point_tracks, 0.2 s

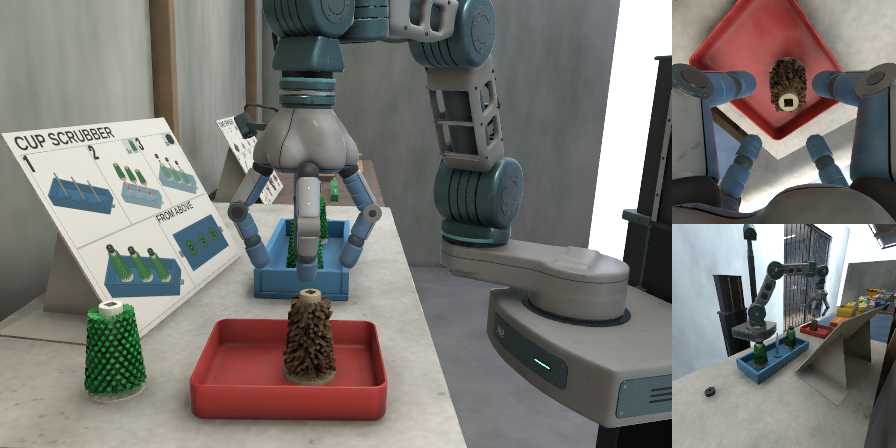R -35 33 637, -3 97 23, 99 1 10, 75, tips 0 -47 157, 47 0 157, 0 47 157, -47 0 157. Base. Camera 329, 2 -97 -23
0: (305.3, 143.3, 0.609)
1: (259.9, 252.4, 0.632)
2: (346.3, 252.5, 0.641)
3: (0.000, -0.047, 0.157)
4: (0.047, 0.000, 0.157)
5: (0.000, 0.047, 0.157)
6: (-0.047, 0.000, 0.157)
base: (0.000, 0.000, 0.000)

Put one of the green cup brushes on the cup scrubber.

0: (287.7, 126.6, 0.601)
1: (242.0, 235.9, 0.630)
2: (329.5, 239.9, 0.627)
3: (0.000, -0.047, 0.158)
4: (0.048, 0.000, 0.158)
5: (0.000, 0.048, 0.157)
